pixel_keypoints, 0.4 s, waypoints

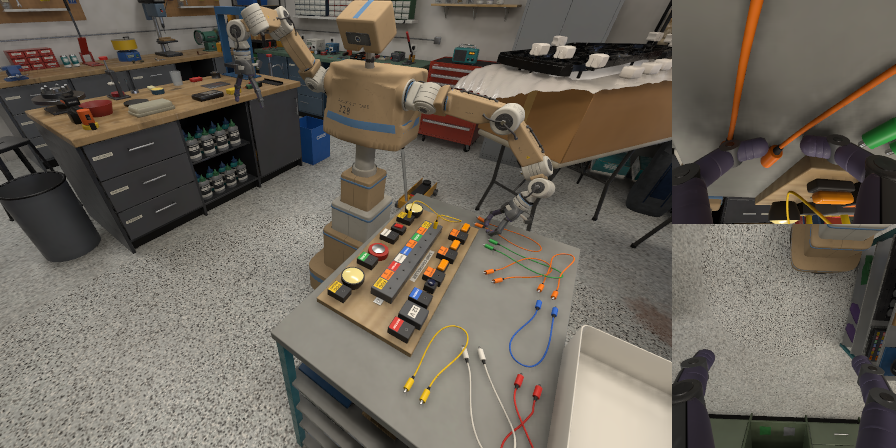R -343 -484 1185, -2 81 59, 80 36 -48, 126, tips 0 -74 146, 0 74 147. L 582 21 1169, -51 61 61, -23 58 -78, 26, tips 0 22 130, 0 -21 130. Base. Camera 1551, 0 -80 -60

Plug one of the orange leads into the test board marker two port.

R408266500i500500500 L667474512642510508640497515t500501499i500500501 B500500500
